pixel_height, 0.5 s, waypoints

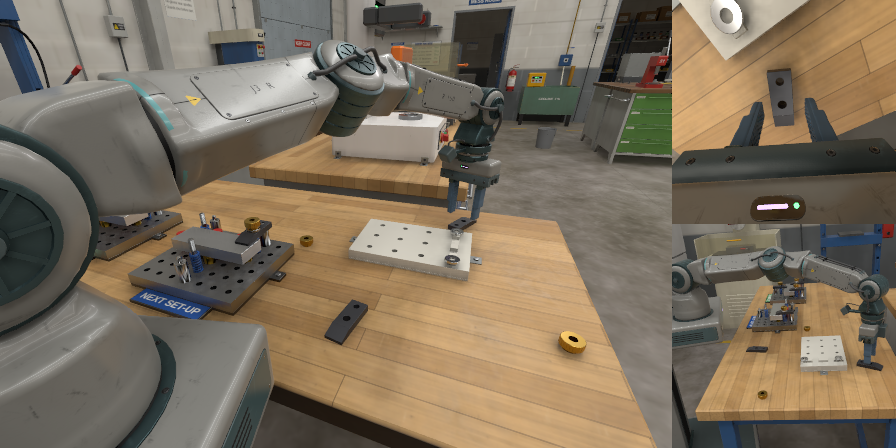R 282 303 678, 0 100 0, -66 0 75, 46. Base. Camera 342, -1 44 90, 100 3 0

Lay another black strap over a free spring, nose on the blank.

R462219013 B500500500
